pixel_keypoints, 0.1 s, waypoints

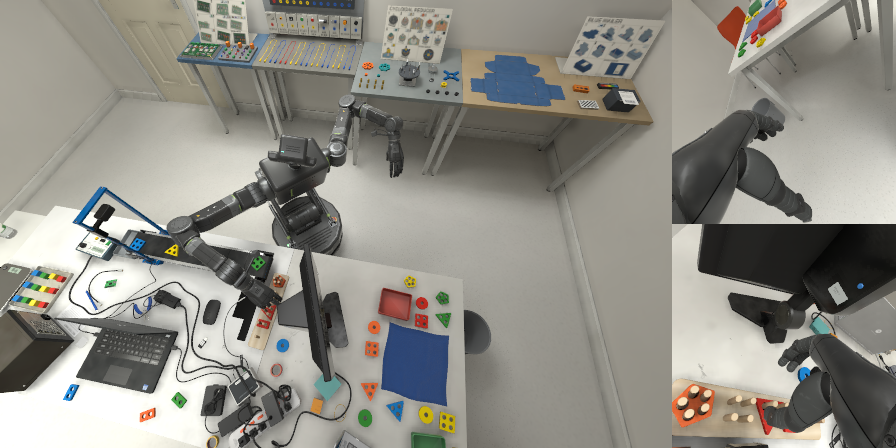R -261 293 1027, 4 48 88, 85 45 -28, 56, tips 15 11 124, 24 82 125, 6 82 125, -10 40 66, -21 39 60. L 293 -308 1387, 4 47 88, -12 -87 47, 96, tips 15 12 123, 21 -106 124, 4 -106 125, -13 -107 122, -28 -104 102. Base. Camera 1163, -3 -47 -88

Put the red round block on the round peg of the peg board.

R426597499428601498441613502t500500500i500500500m500498500r500500500l500500498 L556390499550402499555426500 B479562480
